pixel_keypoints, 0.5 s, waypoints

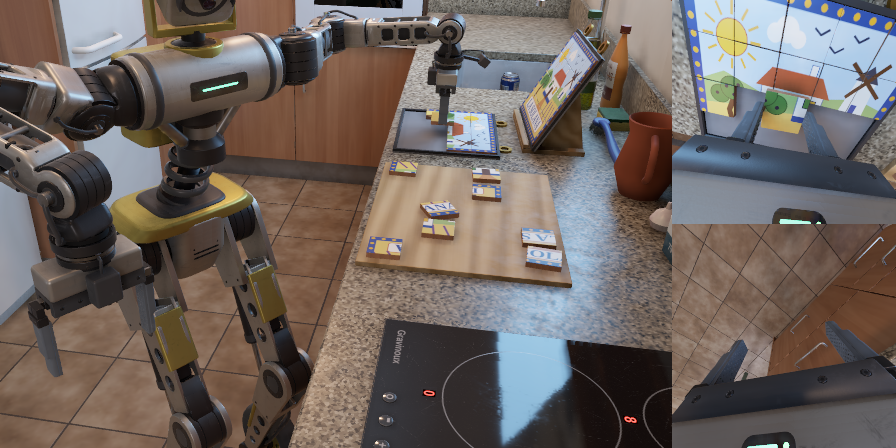R -281 142 816, -1 88 47, 72 -32 62, 110. L 263 -269 1659, 0 85 53, -17 52 -84, 55. Base. Camera 584, 1 -88 -47

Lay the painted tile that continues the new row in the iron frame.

R252548500214710500314643500 L602260529598337531599321526 B500500500
